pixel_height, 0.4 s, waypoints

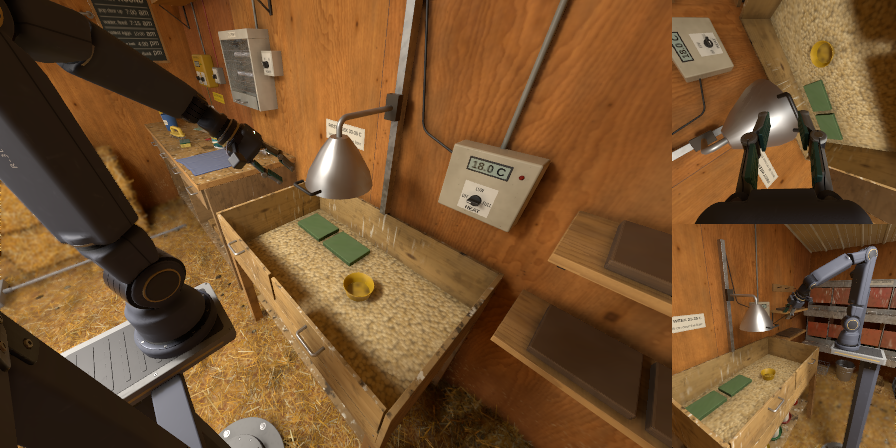R -136 255 574, 66 71 23, -71 70 -11, 36. Camera 814, 0 59 81, 100 0 0

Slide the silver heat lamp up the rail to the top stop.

R291183503492459473500
